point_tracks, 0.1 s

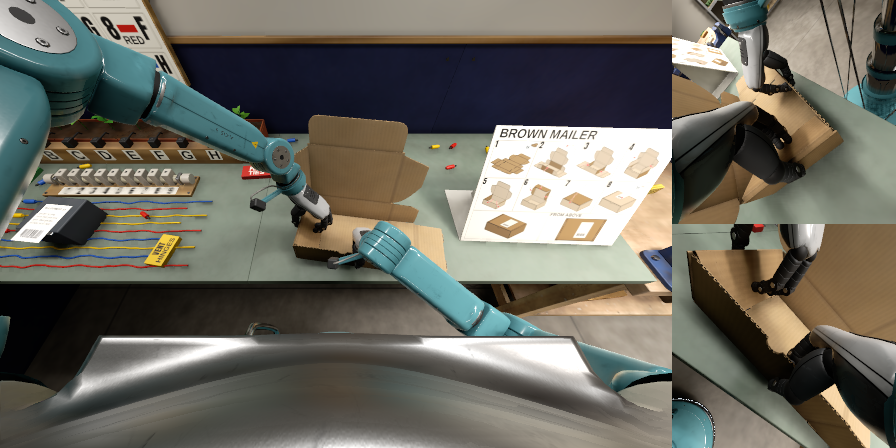R 58 93 591, -4 67 74, 0 -74 67, 0, tips 17 30 123, 21 42 122, 5 40 121. L -71 5 596, -23 50 83, -96 -24 -12, 35, tips 17 -17 125, 21 -66 124, 4 -68 124. Base. Head 0 57. Camera 566, 0 -54 -84
0: (362.8, 228.4, 0.502)
1: (357.1, 261.5, 0.584)
2: (356.6, 255.1, 0.598)
3: (0.017, 0.030, 0.123)
4: (0.021, 0.042, 0.122)
5: (0.005, 0.040, 0.121)
10: (315.3, 198.1, 0.496)
11: (298.1, 222.4, 0.593)
12: (318.2, 227.4, 0.600)
13: (0.017, -0.017, 0.125)
14: (0.021, -0.066, 0.124)
15: (0.004, -0.068, 0.124)
base: (0.000, 0.000, 0.000)
head: (0.001, 0.999)

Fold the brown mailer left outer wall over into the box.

0: (361.6, 231.4, 0.509)
1: (356.4, 264.0, 0.590)
2: (355.9, 257.6, 0.604)
3: (0.020, 0.065, 0.107)
4: (0.017, 0.021, 0.109)
5: (0.006, 0.035, 0.118)
10: (317.2, 199.7, 0.511)
11: (302.0, 223.3, 0.609)
12: (316.2, 227.2, 0.614)
13: (0.016, -0.031, 0.123)
14: (0.021, -0.064, 0.124)
15: (0.005, -0.068, 0.125)
